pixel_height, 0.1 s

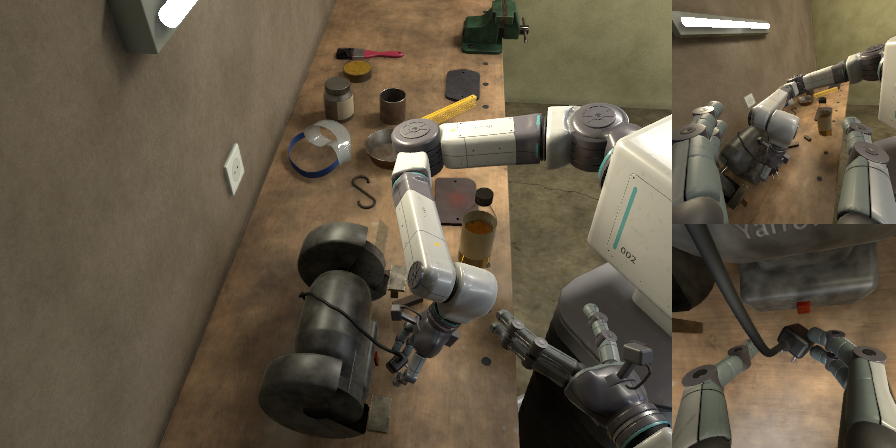R 63 954 550, -45 89 -4, 18 14 97, 54, tips 0 -36 146, 12 34 146, -12 37 147. L 241 634 422, -33 7 94, 91 29 29, 126, tips 0 75 145, 12 -74 147, -12 -74 147. Camera 1016, -5 72 70, 100 6 0

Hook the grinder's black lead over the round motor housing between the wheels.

R400363062500500500503t500499500i500503500m500500500 L549319383500500500500
